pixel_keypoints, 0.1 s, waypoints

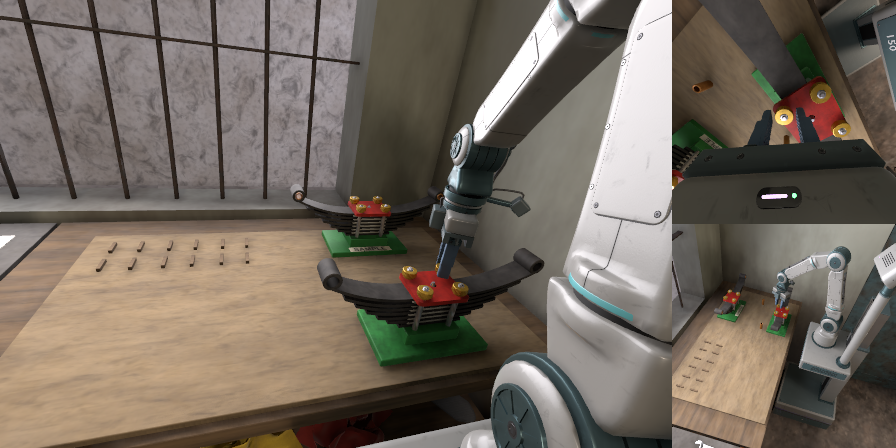R 204 79 609, -11 89 44, -25 40 -88, 34. Base. Camera 462, 11 -89 -44

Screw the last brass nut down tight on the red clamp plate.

R623474500598549498613573501 B500500500
